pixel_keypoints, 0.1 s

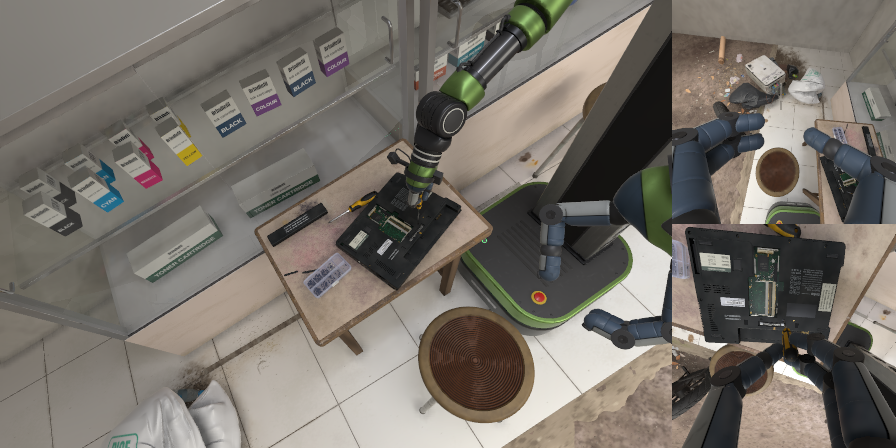R 204 -67 902, 15 40 90, 51 -81 28, 0, tips 0 -7 145, 12 14 146, -12 6 146. L 214 73 345, -52 70 48, -51 -71 48, 38, tips 0 28 129, 12 -27 130, -12 -27 130. Camera 1608, -18 -46 -87

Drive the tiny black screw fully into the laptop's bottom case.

R586418500582462499582454499t500506498i500490496m500500500 L849477500704581497749649504t500500500i500500500m500500500
